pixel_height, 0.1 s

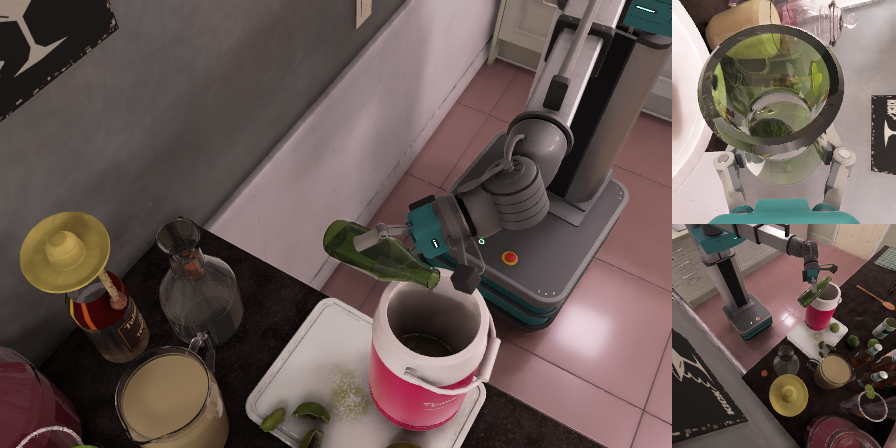R 32 676 426, -90 35 -24, -38 -92 6, 52. Camera 980, -1 82 58, 100 1 0

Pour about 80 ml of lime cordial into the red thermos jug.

R368256304500500500490
